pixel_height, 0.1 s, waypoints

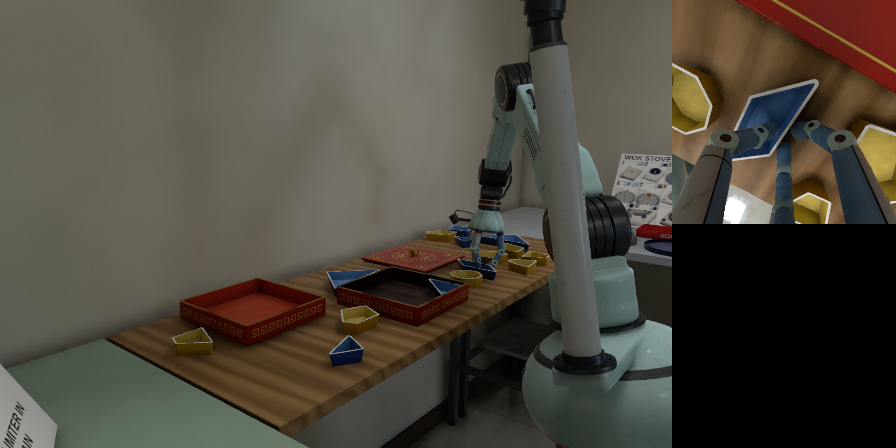R 400 423 1516, -11 99 -12, 68 16 71, 20, tips 0 -18 146, 16 9 146, -15 9 147. Base. Camera 447, 0 20 98, 100 0 0

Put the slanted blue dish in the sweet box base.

R481263024500499500498t500503500i498499500m502498500 B500500500
